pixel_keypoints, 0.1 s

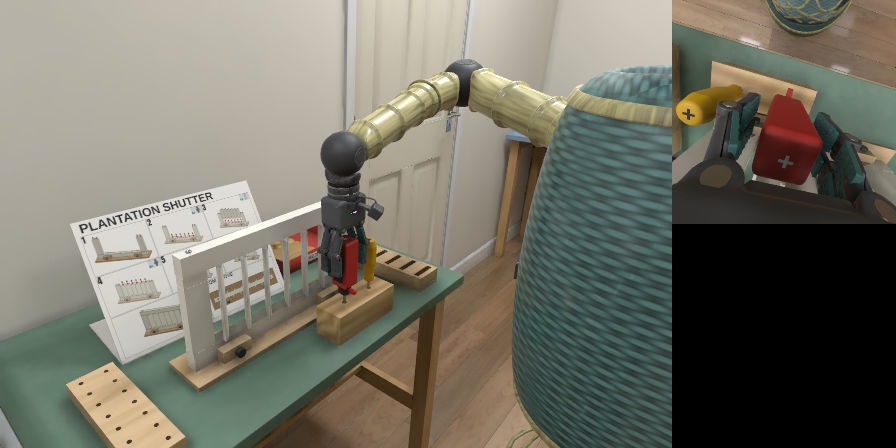R 17 77 975, 2 91 41, -69 30 -66, 66. Base. Camera 623, 0 -92 -39

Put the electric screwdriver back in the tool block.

R507447483521518484493539483 B500500500
